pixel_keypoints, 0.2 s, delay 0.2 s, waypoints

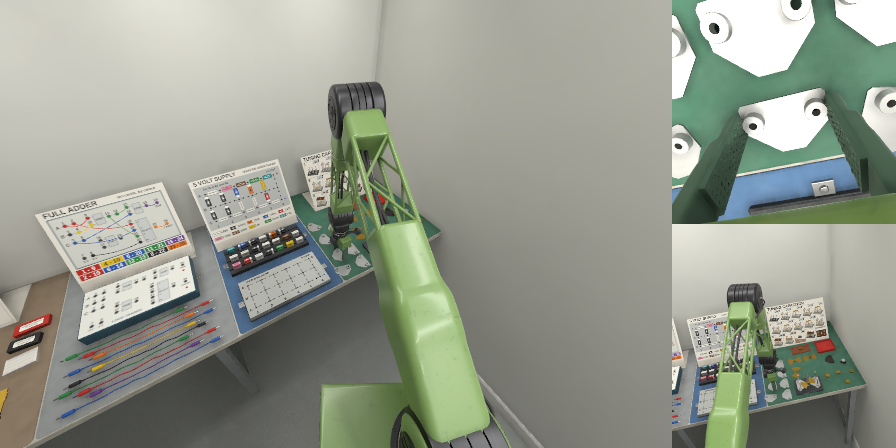R 19 139 1173, 0 72 70, 51 60 -62, 68. Base. Head -1 44. Camera 919, 0 -72 -69

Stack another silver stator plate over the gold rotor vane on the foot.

R507502471503522470511538476 B500500500 E499500
